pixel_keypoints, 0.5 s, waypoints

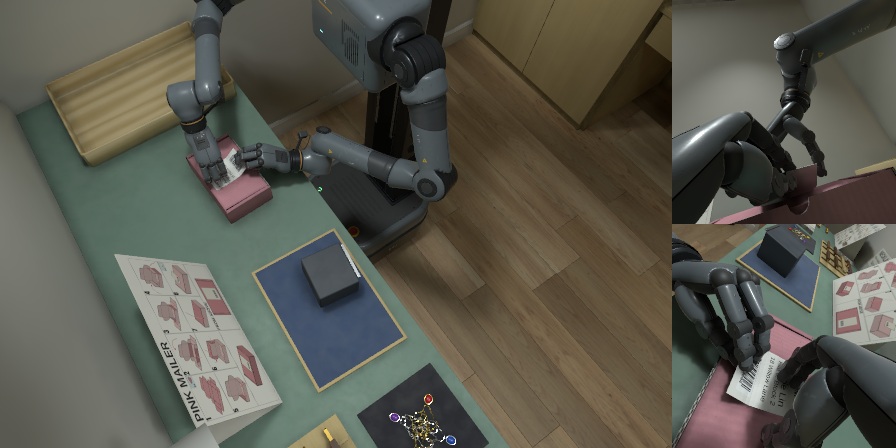R -333 -167 1421, -5 31 95, 36 89 -27, 52, tips 17 12 123, 26 78 124, 6 82 124, -16 82 121. L -266 -182 1423, -93 16 32, 35 16 92, 0, tips 17 -41 124, 24 -54 125, 6 -53 124, -14 -43 56. Base. Camera 2063, -1 -45 -90

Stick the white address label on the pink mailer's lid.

R373382507377392507385429506t500500500i501507501m500500500r500500500 L442387497405402497402399497t500501500i500499500m500499500r500500500 B500500500
